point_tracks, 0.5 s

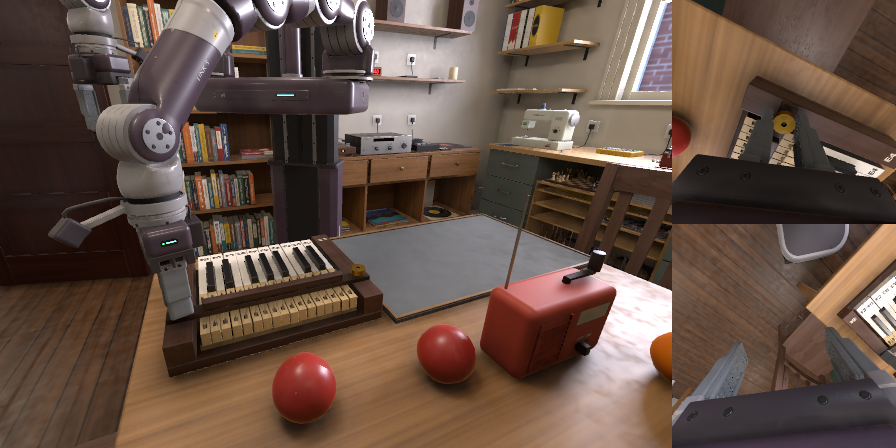R -449 -203 631, -1 93 37, 96 11 -25, 94. L -220 108 432, 0 93 36, -60 -29 74, 27. Base. Camera 341, 1 -93 -36
0: (97.4, 56.2, 0.587)
1: (91.8, 122.2, 0.645)
2: (136.0, 123.7, 0.617)
10: (158.6, 219.5, 0.389)
11: (172.9, 292.8, 0.450)
12: (180.7, 308.9, 0.415)
base: (0.000, 0.000, 0.000)

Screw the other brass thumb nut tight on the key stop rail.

0: (97.4, 56.2, 0.587)
1: (91.8, 122.2, 0.645)
2: (135.9, 123.8, 0.616)
10: (158.3, 219.6, 0.388)
11: (174.9, 293.6, 0.448)
12: (178.2, 308.1, 0.416)
